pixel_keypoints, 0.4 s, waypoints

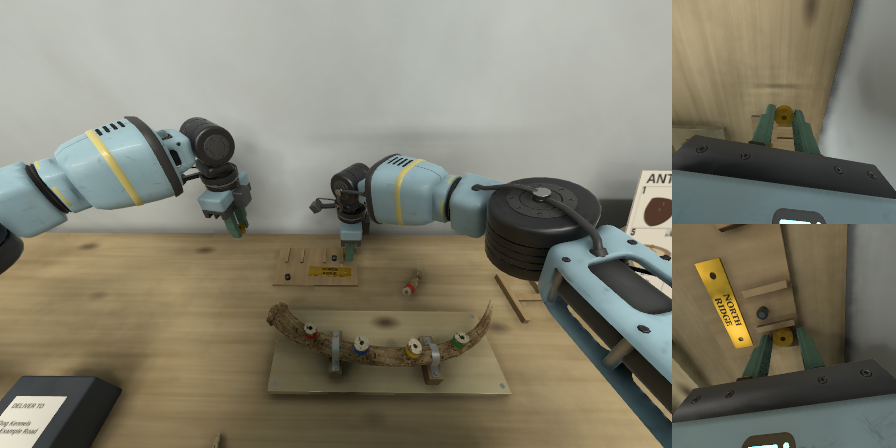R 35 70 642, 0 75 67, 1 -67 75, 36. L -226 9 564, 0 74 67, 19 -66 73, 25. Base. Head 0 42. Camera 1367, 0 -74 -67

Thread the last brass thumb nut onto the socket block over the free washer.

R514487503512551503512527503 L388438495408497489401511503 B500500500
